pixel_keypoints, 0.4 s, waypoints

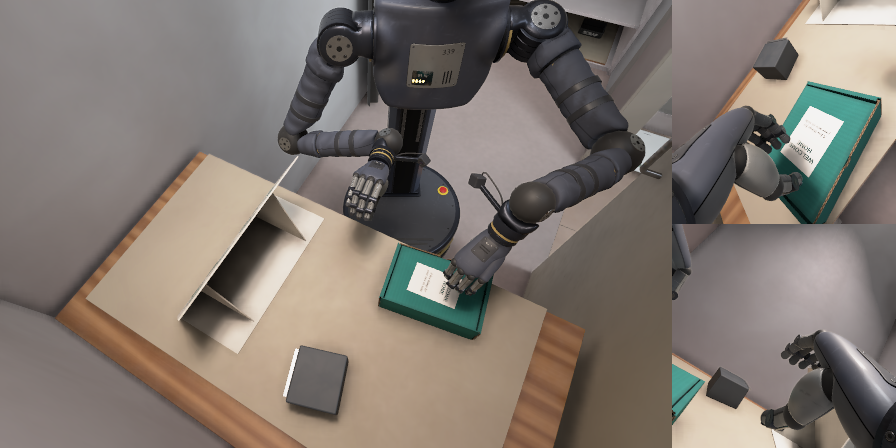R 74 -21 892, -27 96 5, -22 -1 -98, 73, tips 15 2 125, 21 91 125, 4 91 126, -13 91 122, -27 92 108. L 274 99 828, 10 43 89, 78 -60 20, 41, tips 15 -19 125, 21 -75 125, 4 -75 125, -12 -76 122, -28 -78 109. Base. Camera 1782, -7 -46 -89

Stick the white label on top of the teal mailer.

R545411500533486500527484500t500500500i500500500m500500500r500500500l500500500 L660531471655550475635576475t500500500i500500500m500500500r500500500l500500500 B500500500
